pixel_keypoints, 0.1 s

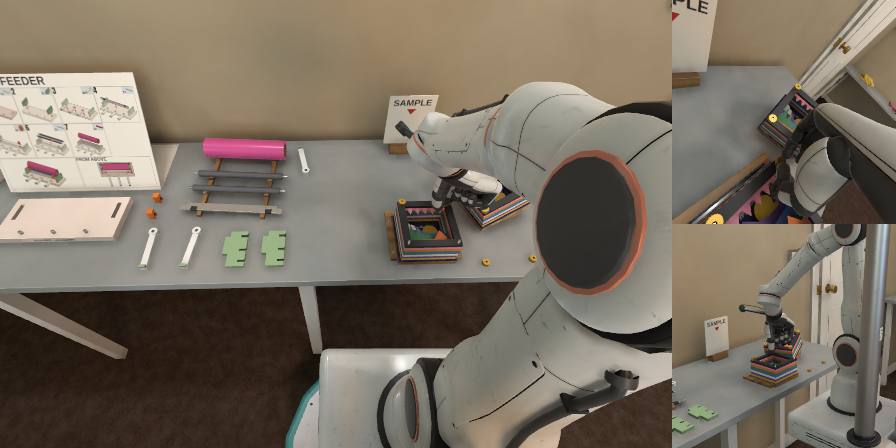R 277 -49 788, -1 58 81, 89 -37 27, 0, tips 24 51 153, 26 82 155, 9 61 101, -14 57 89, -30 56 81. Base. Head 0 54. Camera 1473, 0 -58 -81

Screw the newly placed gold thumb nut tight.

R627416502606469505615469499t501503500i500497500m500501498r500501498l500501498 B500500500
